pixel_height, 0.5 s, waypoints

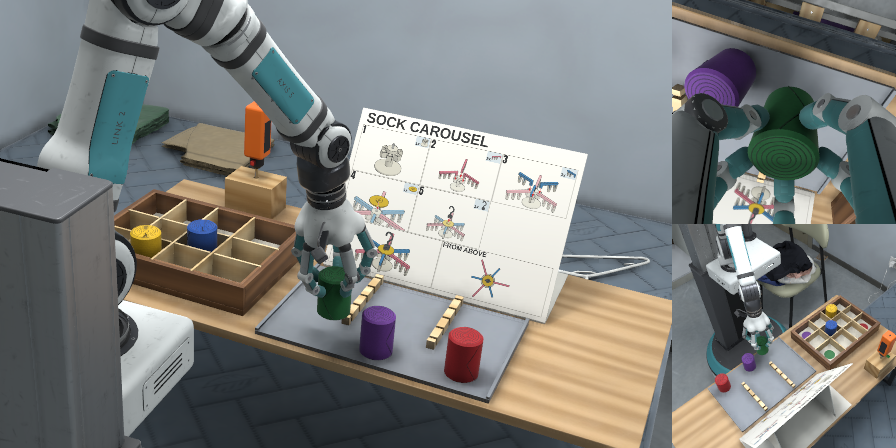R 45 803 1382, 14 98 13, -48 -5 88, 49, tips 0 -32 147, 32 -10 146, 19 27 147, -19 27 146, -31 -10 146. Camera 1257, 3 46 89, 100 -6 0

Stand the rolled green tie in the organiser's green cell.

R335255494500500500485t500509497i488504495m491488495r507490496l513504495
